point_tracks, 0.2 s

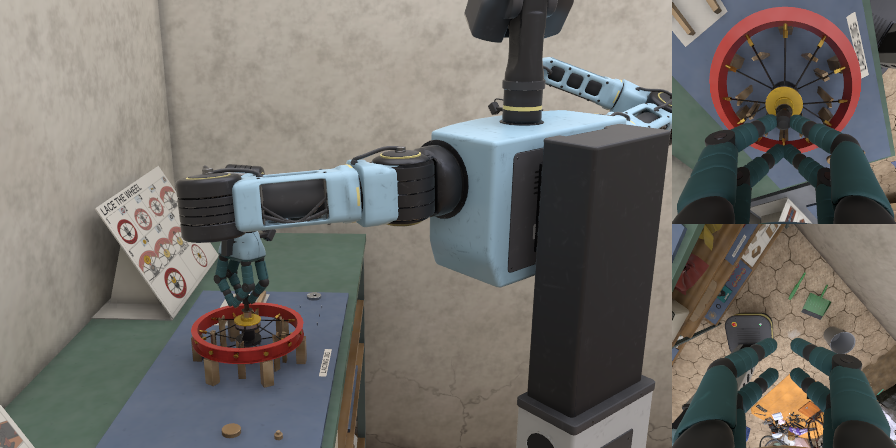R 409 -138 1589, 2 95 30, 80 -19 56, 13, tips 19 -14 131, 19 15 131, -19 15 131, -19 -14 131. L -181 140 1345, -6 97 22, 82 17 -54, 10, tips 19 13 130, 19 -14 130, -19 -5 130, -19 5 130. Base. Camera 683, -2 -95 -30
0: (520.8, 107.3, 1.553)
1: (512.9, 162.2, 1.579)
2: (522.5, 160.1, 1.598)
3: (0.019, -0.014, 0.131)
4: (0.019, 0.015, 0.131)
5: (-0.019, 0.015, 0.131)
6: (-0.019, -0.014, 0.131)
10: (241.3, 235.3, 1.318)
11: (245.5, 298.6, 1.337)
12: (233.5, 294.9, 1.353)
13: (0.019, 0.013, 0.130)
14: (0.019, -0.014, 0.130)
15: (-0.019, -0.005, 0.130)
16: (-0.019, 0.005, 0.130)
base: (0.000, 0.000, 0.000)

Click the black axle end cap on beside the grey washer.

0: (520.7, 107.3, 1.553)
1: (512.8, 162.1, 1.579)
2: (522.4, 160.0, 1.598)
4: (0.019, 0.014, 0.131)
5: (-0.019, 0.014, 0.130)
10: (241.5, 237.7, 1.319)
11: (243.6, 300.1, 1.341)
12: (235.7, 297.7, 1.352)
13: (0.019, -0.004, 0.122)
14: (0.019, 0.014, 0.114)
15: (-0.019, 0.019, 0.114)
16: (-0.019, -0.020, 0.114)
